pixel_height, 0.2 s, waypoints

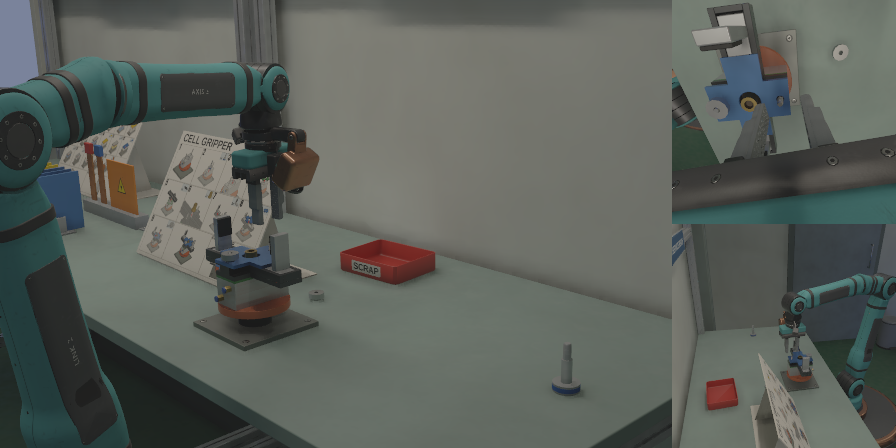R -135 392 1519, 0 100 0, 68 -1 74, 36. Camera 584, -1 26 96, 100 4 0

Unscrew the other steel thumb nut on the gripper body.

R238220196499546501500
